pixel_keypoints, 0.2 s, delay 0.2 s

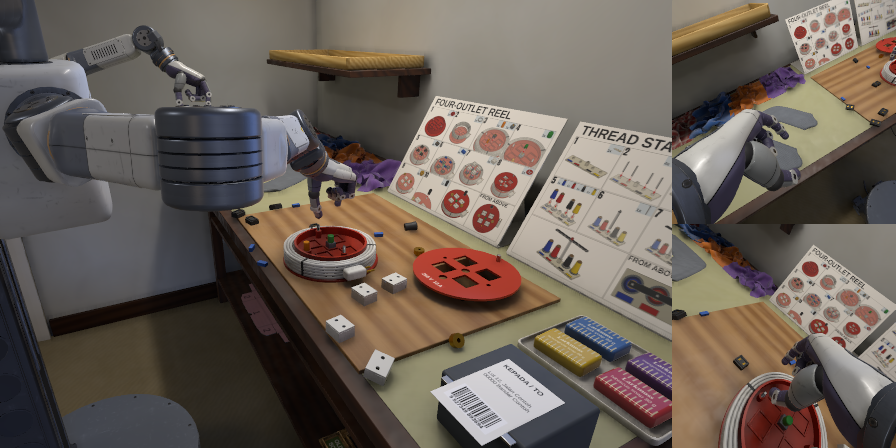R -17 -36 919, -1 81 59, 67 -43 61, 25, tips 15 20 125, 16 78 126, 6 44 74, -10 41 67, -22 39 60. L -403 -332 1275, 10 99 3, -95 11 -31, 27, tips 15 -14 124, 21 -77 125, 6 -34 76, -9 -32 67, -20 -34 61. Base. Camera 1225, 0 -92 -39

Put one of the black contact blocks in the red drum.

R494407556484484555497478543t500505499i500491499m501500500r500500499l500500500 L355263500353326501367325499t500500500i500500500m500500500r500500501l501500501 B500500500
